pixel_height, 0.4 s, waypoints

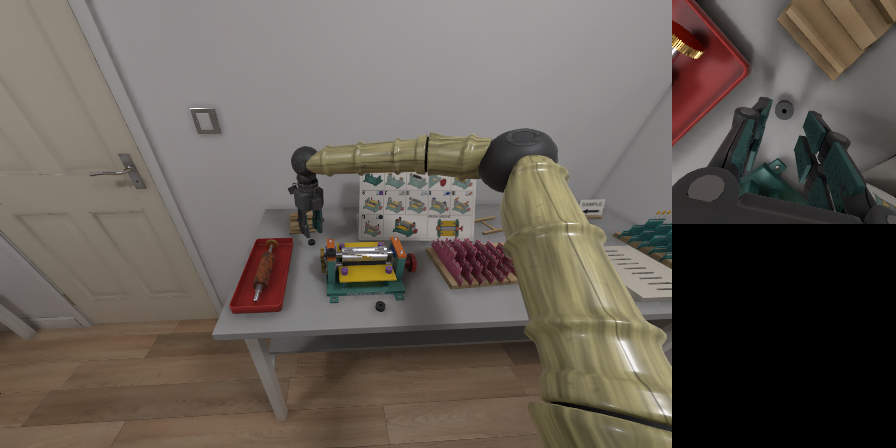R -86 438 637, 0 100 0, 81 0 59, 37. Base. Camera 511, 0 55 83, 100 0 0

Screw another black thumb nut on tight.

R310239021500477500500 B500500500
